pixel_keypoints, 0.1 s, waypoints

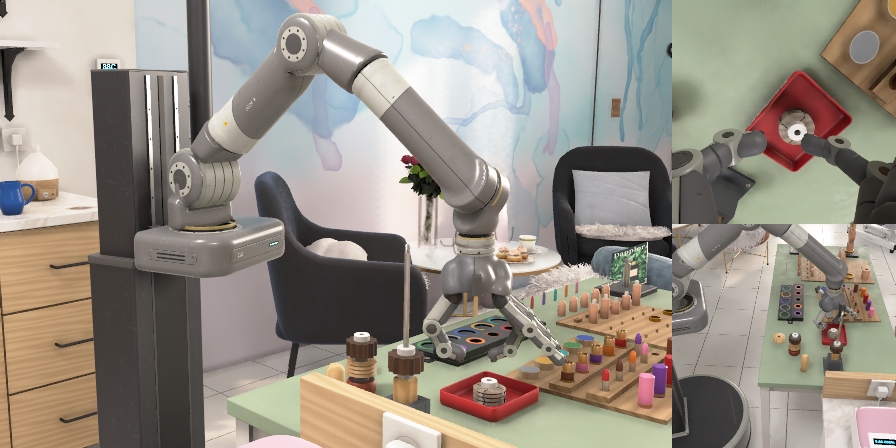R 228 218 1278, 4 99 16, 99 -1 -15, 35, tips 0 -30 158, 30 124 157, 0 28 160, -30 125 157. Base. Camera 501, 0 -99 -17

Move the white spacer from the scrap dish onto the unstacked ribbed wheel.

R642597498624704499661705498t500500500i500500500m500500500r500500500 B500500500
